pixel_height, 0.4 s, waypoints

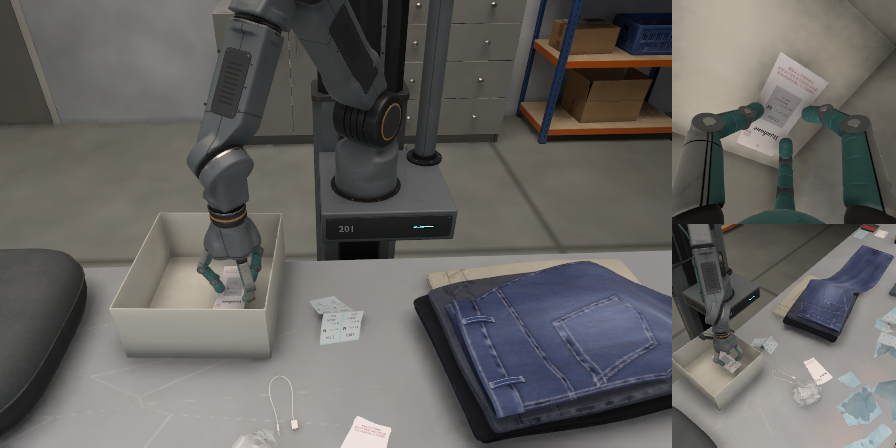R -176 622 675, 0 100 0, 100 0 -1, 48, tips 0 -34 147, 25 17 145, -26 18 145. Camera 664, 0 58 81, 100 0 0

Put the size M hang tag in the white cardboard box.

R240294020500500500495t500505499i499497499m501496500
